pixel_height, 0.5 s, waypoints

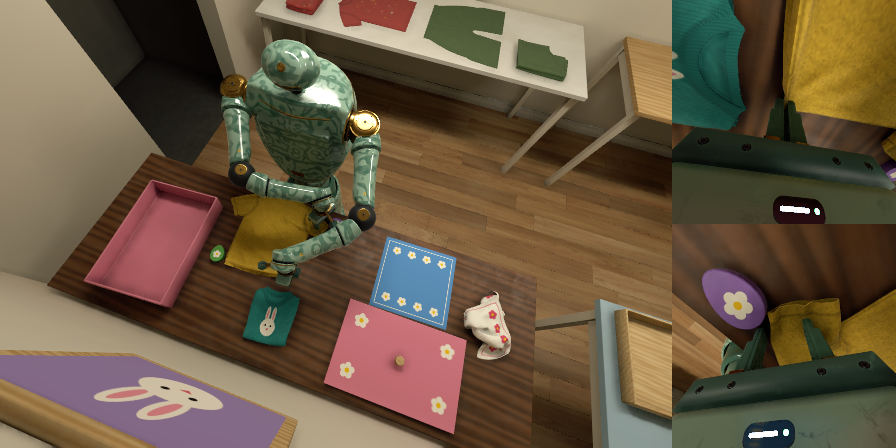R -9 1110 525, -1 100 0, -68 -1 -73, 51. L -126 1097 286, 0 100 0, 27 0 96, 4. Base. Camera 1124, 4 90 42, 100 -5 0

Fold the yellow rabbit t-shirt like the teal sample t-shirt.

R321222011500500499494 L289276026500500500499 B500500500
